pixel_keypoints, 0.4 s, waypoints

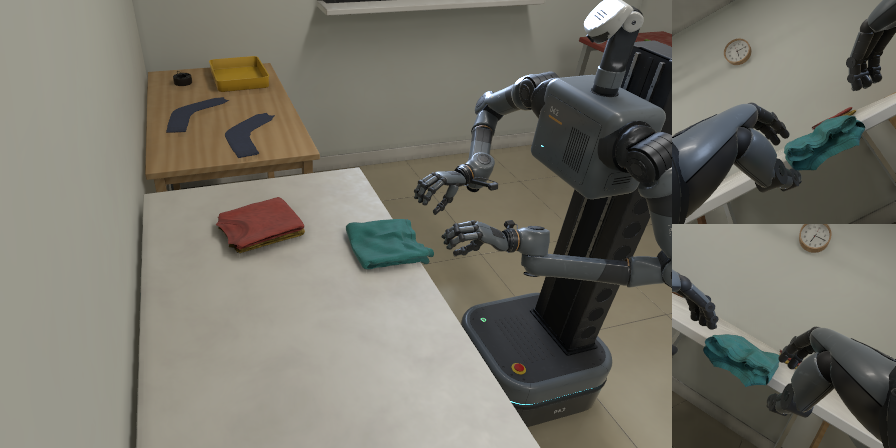R 282 -57 1553, -57 82 4, -64 -42 -64, 52, tips 17 13 123, 27 81 125, 6 81 124, -16 81 121. L 321 57 1427, -84 44 31, 54 58 61, 51, tips 17 -13 124, 27 -81 125, 6 -81 125, -16 -81 121. Base. Camera 1671, 2 -81 -58

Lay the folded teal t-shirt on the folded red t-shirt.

R623445497599497489591478494t500500500i500500500m500500500r500500500 L656501500619539498611520502t500500500i500500500m500500500r500500500 B500500500
